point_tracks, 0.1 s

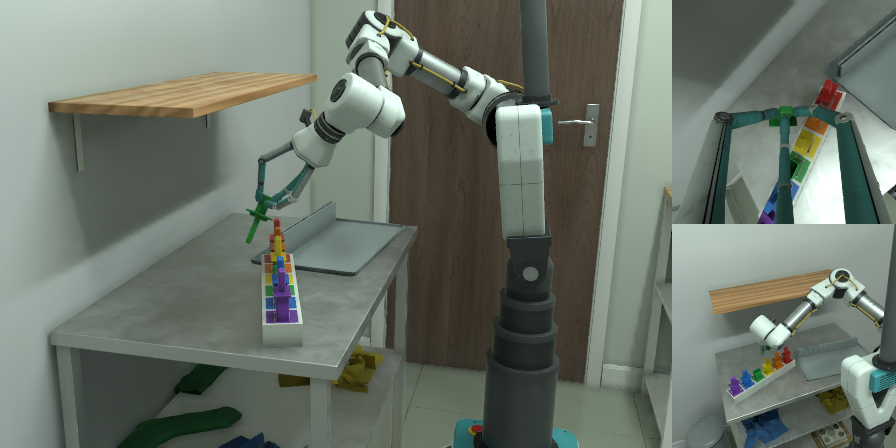R -139 -45 1517, -59 61 52, 79 57 23, 12, tips 0 -14 199, 16 11 200, -3 3 196. Base. Camera 567, 1 -96 -27
0: (299.7, 161.0, 1.454)
1: (259.2, 195.8, 1.513)
2: (272.2, 205.0, 1.521)
3: (0.000, -0.014, 0.199)
4: (0.016, 0.011, 0.200)
5: (-0.003, 0.003, 0.196)
base: (0.000, 0.000, 0.000)

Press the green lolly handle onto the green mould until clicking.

0: (311.0, 161.9, 1.428)
1: (269.0, 203.3, 1.470)
2: (277.0, 206.5, 1.482)
3: (0.001, -0.002, 0.195)
4: (0.001, -0.006, 0.193)
